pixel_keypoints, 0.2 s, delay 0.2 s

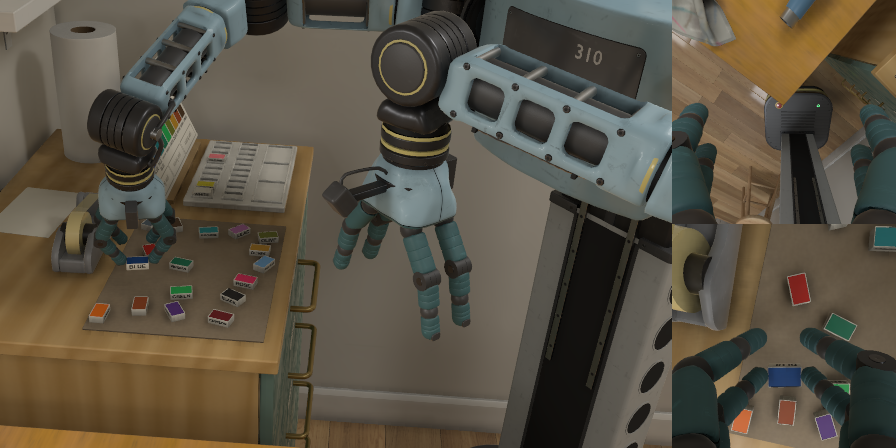R -275 30 1103, -12 68 73, 98 -4 20, 24, tips 19 -21 131, 19 20 131, -19 22 132, -19 -22 132. L 60 56 757, -5 87 50, -59 -43 68, 112, tips 19 66 131, 19 -66 131, -19 -66 131, -19 66 131. Base. Camera 1446, 6 -87 -49

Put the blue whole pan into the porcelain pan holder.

R350377577339467574372467570t500500500i500500500m500497499r500503499 L574416501520539500609638500 B500500500
